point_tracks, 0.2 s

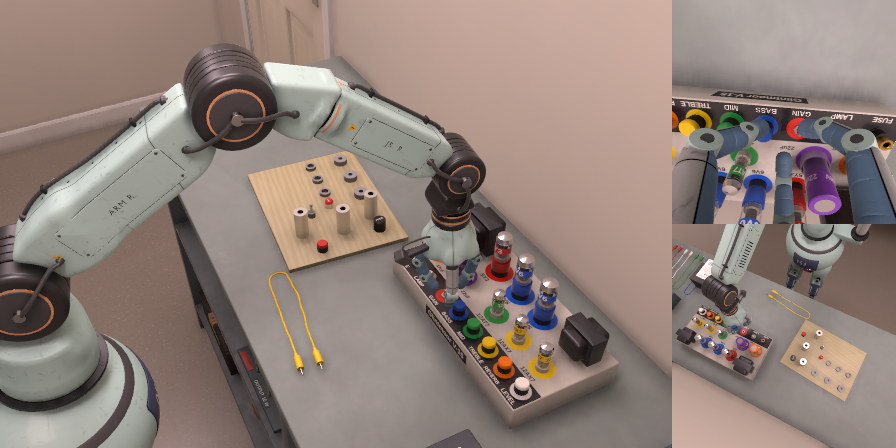R 187 107 1168, 7 76 65, 2 -65 76, 35, tips 0 -26 147, 22 12 146, -22 13 146. Base. Camera 951, -4 -75 -66
0: (449.2, 232.7, 1.091)
1: (448.4, 298.5, 1.147)
2: (445.0, 275.1, 1.189)
3: (0.000, -0.026, 0.147)
4: (0.022, 0.012, 0.146)
5: (-0.022, 0.013, 0.146)
base: (0.000, 0.000, 0.000)

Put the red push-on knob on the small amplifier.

0: (431.8, 223.2, 1.107)
1: (433.3, 288.4, 1.164)
2: (426.7, 265.1, 1.206)
3: (0.000, -0.025, 0.147)
4: (0.023, 0.013, 0.146)
5: (-0.023, 0.013, 0.146)
